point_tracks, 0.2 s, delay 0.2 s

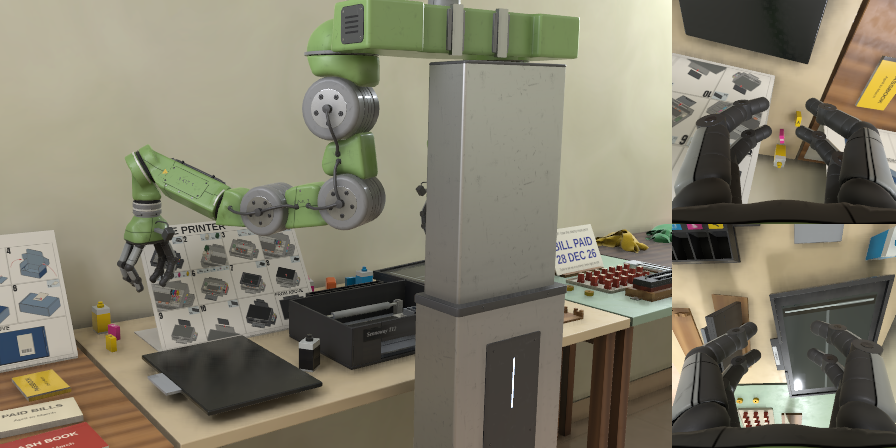R 296 23 2020, 0 98 17, -56 -14 82, 59, tips 18 -37 146, 18 37 146, -18 36 146, -18 -37 147. L -409 125 1573, -4 97 23, -70 13 -70, 39, tips 18 31 146, 18 -24 145, -18 -22 145, -18 23 145. Base. Camera 567, 0 -99 -17
0: (441.9, 188.5, 1.999)
1: (450.5, 233.3, 1.988)
2: (431.4, 229.0, 2.052)
3: (0.018, -0.037, 0.146)
4: (0.018, 0.037, 0.146)
5: (-0.018, 0.036, 0.146)
6: (-0.018, -0.037, 0.147)
10: (146.5, 226.7, 1.546)
11: (135.1, 282.9, 1.552)
12: (159.3, 277.8, 1.594)
13: (0.018, 0.031, 0.146)
14: (0.018, -0.024, 0.145)
15: (-0.018, -0.022, 0.145)
16: (-0.018, 0.023, 0.145)
base: (0.000, 0.000, 0.000)

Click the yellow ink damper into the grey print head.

0: (441.9, 188.5, 2.000)
1: (450.6, 233.3, 1.988)
2: (431.4, 229.0, 2.053)
4: (0.018, 0.038, 0.146)
5: (-0.018, 0.037, 0.146)
6: (-0.018, -0.038, 0.147)
10: (136.8, 226.4, 1.550)
11: (125.9, 283.5, 1.550)
12: (147.6, 275.4, 1.609)
13: (0.018, 0.032, 0.147)
14: (0.018, -0.032, 0.147)
15: (-0.018, -0.032, 0.147)
16: (-0.018, 0.032, 0.147)
